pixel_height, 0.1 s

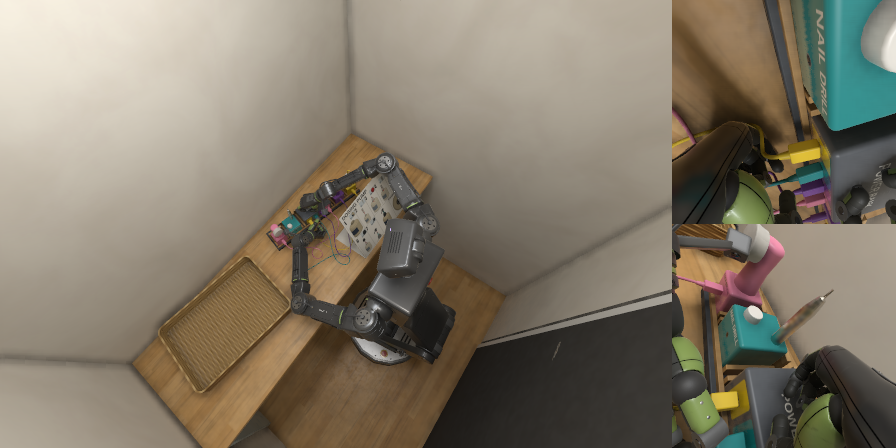R -241 1370 774, -11 99 5, -99 -11 -1, 9, tips 18 29 107, 18 64 108, 6 44 74, -10 40 66, -22 39 60. L -175 1394 727, 46 6 88, -4 -100 9, 10, tips 17 -29 106, 17 -66 107, 7 -43 73, -10 -40 66, -22 -39 59. Base. Camera 1449, -6 89 45, 100 7 0

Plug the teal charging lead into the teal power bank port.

R307210079500500500501t500500500i500500500m500500500r500500500l500500500 L320224056502501504501t500500500i500498501m500500501r500500500l500500501 B500500500
